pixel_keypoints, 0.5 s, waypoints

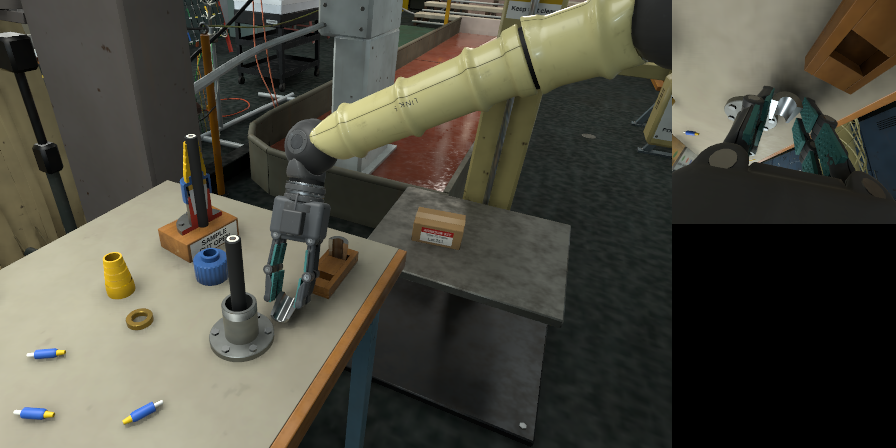R -75 107 718, -16 99 5, 96 17 -21, 37. Camera 513, 4 -85 -53

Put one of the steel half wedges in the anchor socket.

R458447413441559450471563462
